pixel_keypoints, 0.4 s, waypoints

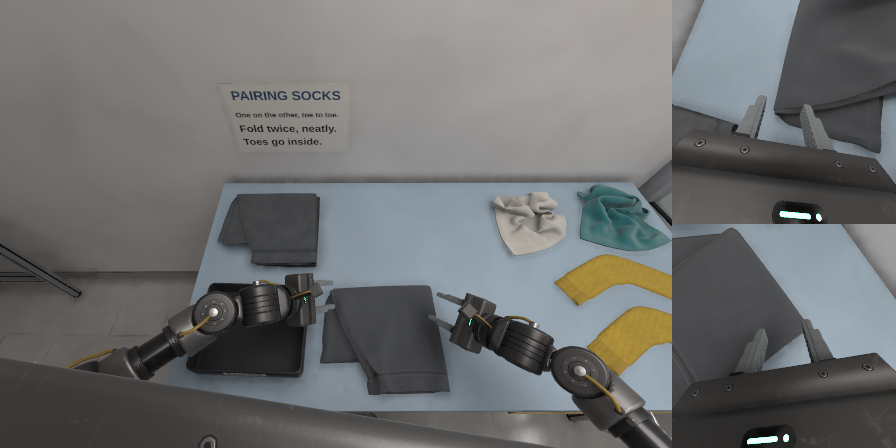R 248 201 745, -47 -11 88, 39 -92 9, 47. L -20 176 764, 62 8 78, 8 98 -17, 47. Base. Head 8 54. Camera 1626, 0 -59 -81

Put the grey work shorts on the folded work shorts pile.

R635639518588628518608596530 L467612502501621507487582524 B500500500 E499500
